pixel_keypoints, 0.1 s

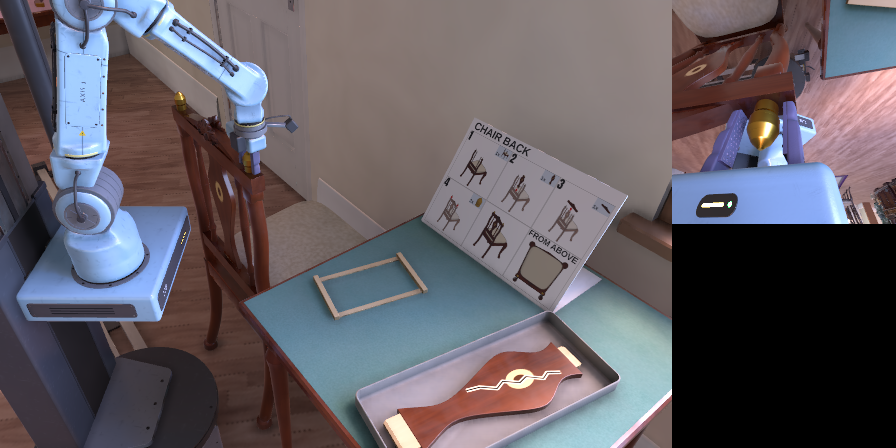R -181 -126 1224, -1 78 62, 61 50 -62, 44. Base. Camera 1645, 0 -78 -62

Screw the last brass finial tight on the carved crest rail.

R416340505409406497433417511 B500500500
